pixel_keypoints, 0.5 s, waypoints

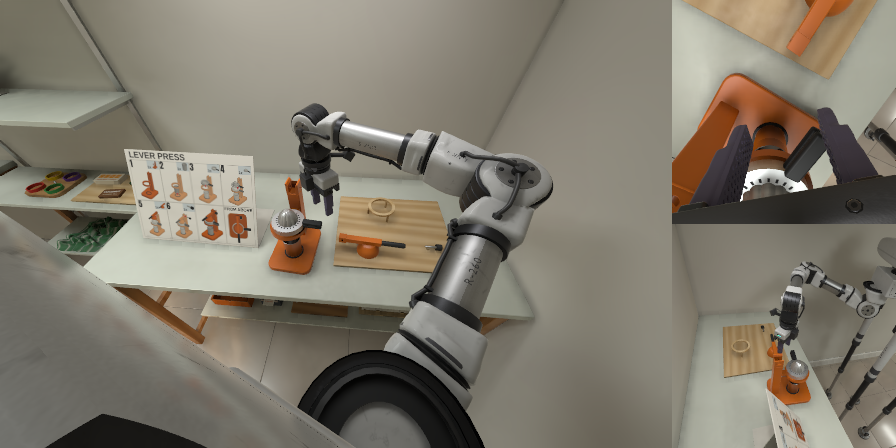R -37 -53 627, 6 69 72, 59 56 -59, 52. Camera 622, 0 -68 -73

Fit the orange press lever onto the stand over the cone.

R497416536484465512507473557
